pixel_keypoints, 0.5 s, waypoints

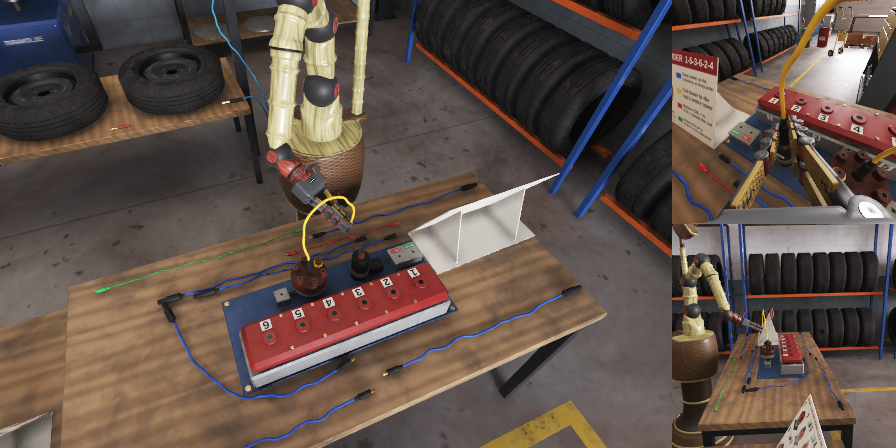R 27 -7 1128, 71 71 2, -59 60 -54, 14. Base. Camera 1059, 1 -66 -75

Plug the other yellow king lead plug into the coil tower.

R498463539523507499518511509 B500500500
